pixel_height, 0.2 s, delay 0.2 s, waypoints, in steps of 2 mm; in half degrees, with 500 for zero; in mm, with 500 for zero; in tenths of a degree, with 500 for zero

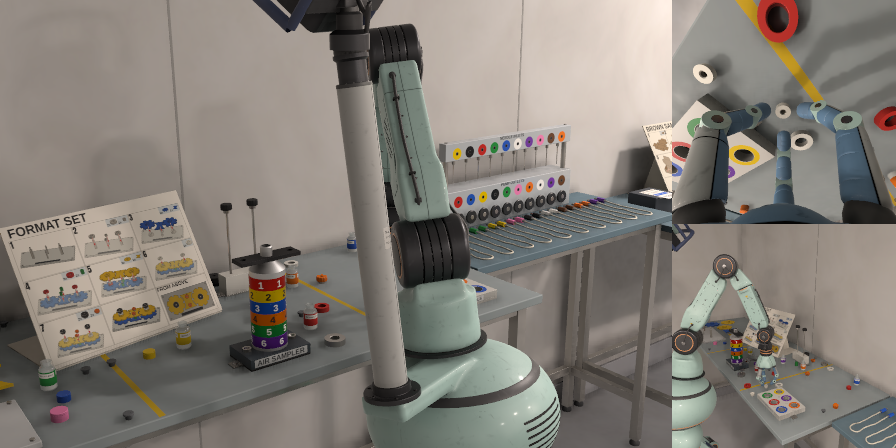R 105 654 1675, -1 100 0, -82 -1 58, 36, tips 0 -26 146, 22 13 146, -23 13 146. Base. Camera 1539, -1 27 96, 100 2 0

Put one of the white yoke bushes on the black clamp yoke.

R388305434500500500478t500509500i491495500m508495500 B500501500
